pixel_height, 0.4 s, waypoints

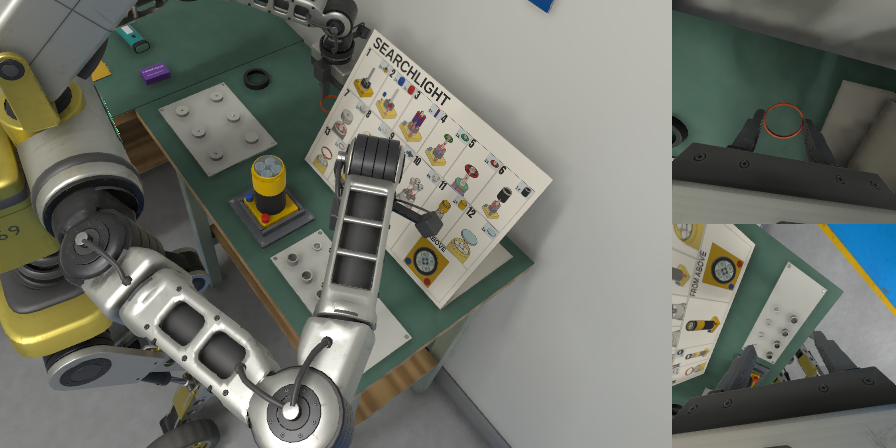R 73 677 406, 0 100 0, -15 0 -99, 80. L 43 812 877, 0 100 0, 59 0 -81, 53. Base. Camera 860, 5 83 56, 100 -6 0

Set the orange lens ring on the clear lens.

R357254183 L280100114500500500498 B500500500
